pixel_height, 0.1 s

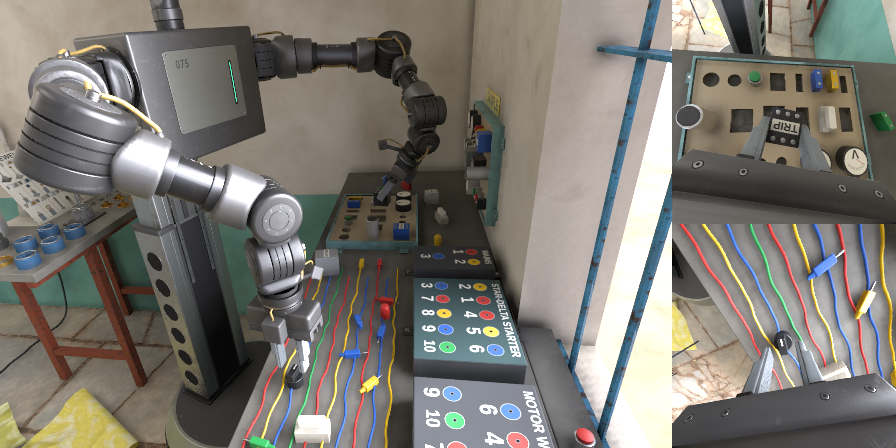R -116 501 521, 0 100 0, 93 0 -36, 32. L 108 455 1140, -52 83 22, 38 0 92, 39. Base. Camera 555, -3 43 90, 100 8 0

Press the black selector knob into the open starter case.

R291360054 L377208074500480500488 B500500500
